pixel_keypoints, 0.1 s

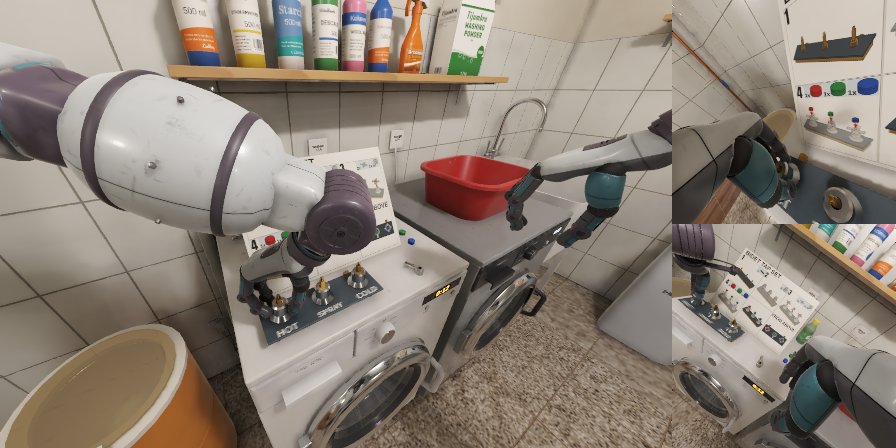R 364 6 396, -1 86 52, -61 -41 68, 47, tips 21 24 153, 30 91 155, 6 92 155. L -105 152 427, 0 85 52, 99 8 -14, 27, tips 22 -34 153, 30 -81 155, 6 -81 154. Base. Head -8 31. Camera 413, 0 -85 -52

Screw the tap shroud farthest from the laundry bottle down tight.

R742402500726515505684494496t500500500 L435544500452619502437615499t500499500i500501500m500501500 B500500500 E500500
